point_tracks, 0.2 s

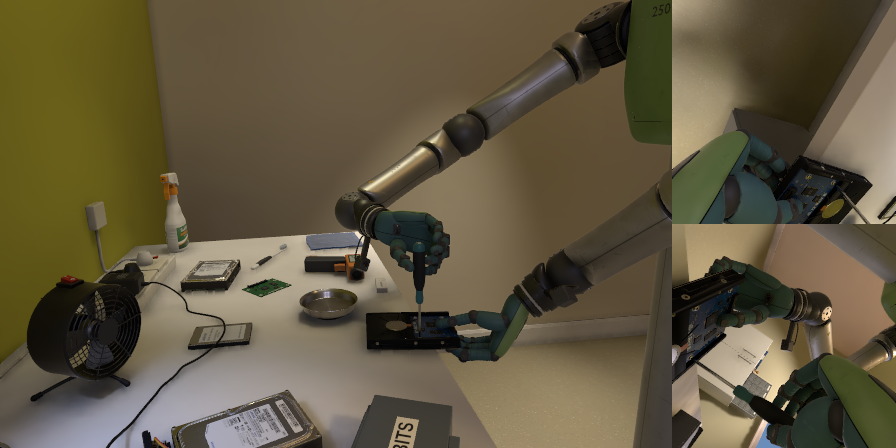R 130 64 713, -4 37 -93, 100 3 -3, 13, tips 15 31 126, 21 59 125, 4 58 124, -12 66 122, -27 70 109. L 182 184 770, -95 3 30, -5 -100 -6, 10, tips 16 -30 126, 22 -57 124, 4 -54 122, -12 -53 120, -28 -62 109. Camera 373, -4 -97 -24
0: (410.7, 234.0, 0.825)
1: (408.6, 264.2, 0.714)
2: (429.9, 264.9, 0.713)
3: (0.015, 0.031, 0.126)
4: (0.021, 0.059, 0.125)
5: (0.004, 0.058, 0.124)
6: (-0.012, 0.066, 0.122)
7: (-0.027, 0.070, 0.109)
10: (521.4, 336.8, 0.733)
11: (443.7, 324.6, 0.769)
12: (444.3, 342.3, 0.770)
13: (0.016, -0.030, 0.126)
14: (0.022, -0.057, 0.124)
15: (0.004, -0.054, 0.122)
16: (-0.012, -0.053, 0.120)
17: (-0.028, -0.062, 0.109)

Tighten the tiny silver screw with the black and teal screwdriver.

0: (414.2, 235.4, 0.826)
1: (413.3, 265.9, 0.716)
2: (426.4, 266.5, 0.714)
3: (0.017, 0.059, 0.115)
4: (0.020, 0.046, 0.120)
5: (0.005, 0.047, 0.118)
6: (-0.012, 0.065, 0.122)
10: (521.4, 337.5, 0.733)
11: (443.8, 328.4, 0.769)
12: (444.3, 340.2, 0.770)
13: (0.015, -0.052, 0.120)
14: (0.021, -0.048, 0.121)
15: (0.005, -0.049, 0.119)
17: (-0.027, -0.063, 0.109)
